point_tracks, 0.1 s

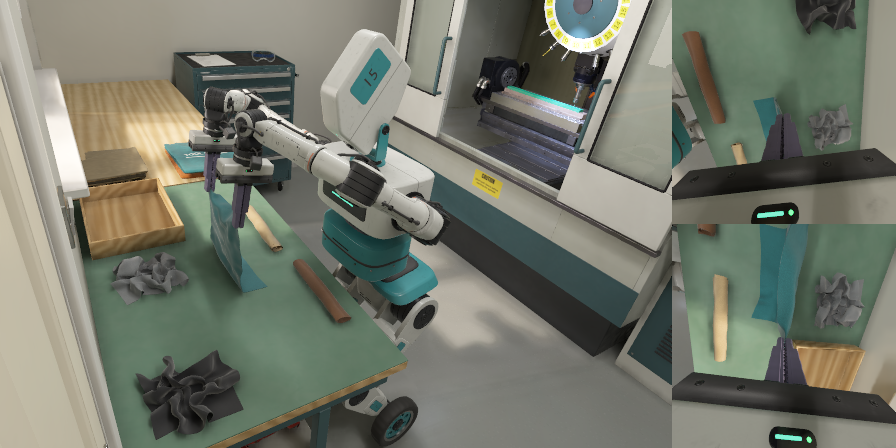R -374 -110 1349, -21 87 44, -84 7 -53, 2. L -249 -4 1158, -21 88 43, -84 6 -54, 2. Base. Camera 837, 8 -85 -51
0: (212.2, 147.3, 1.296)
1: (212.4, 185.6, 1.355)
2: (204.9, 185.8, 1.343)
10: (243.0, 177.9, 1.107)
11: (233.0, 221.5, 1.152)
12: (241.2, 221.0, 1.164)
base: (0.000, 0.000, 0.000)

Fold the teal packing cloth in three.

0: (207.0, 153.9, 1.299)
1: (207.1, 191.8, 1.357)
2: (199.9, 192.0, 1.346)
10: (235.8, 185.5, 1.107)
11: (226.4, 228.8, 1.154)
12: (234.8, 228.1, 1.166)
